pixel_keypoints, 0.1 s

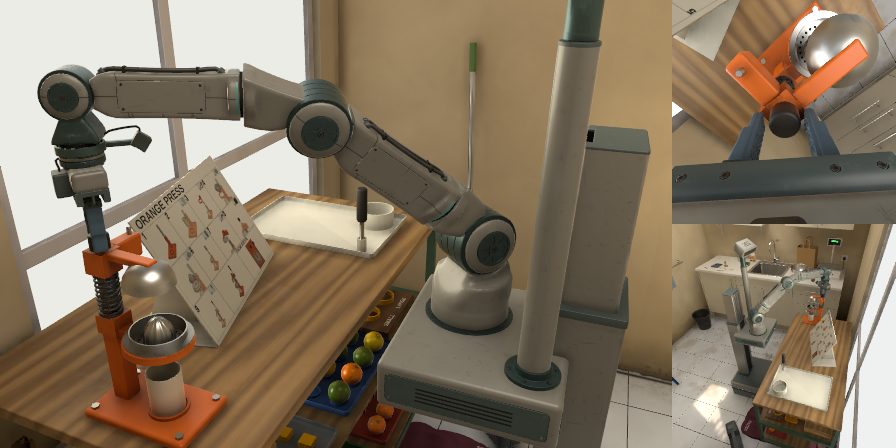R -369 22 927, 2 92 39, 48 33 -81, 42. Base. Camera 702, -1 -92 -40

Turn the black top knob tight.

R249407499257509498266529501 B500500500
